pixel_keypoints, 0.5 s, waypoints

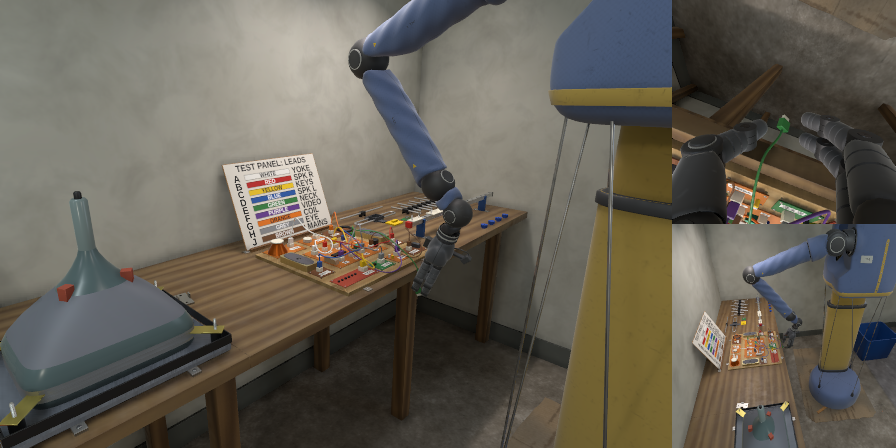R 271 176 1276, -20 77 60, -50 45 -74, 43, tips 0 -34 177, 15 32 178, -15 32 178. Base. Camera 1232, 0 -96 -29

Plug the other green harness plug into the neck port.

R596552516586588510581601520t500511499i500491499m500490499 B500500500
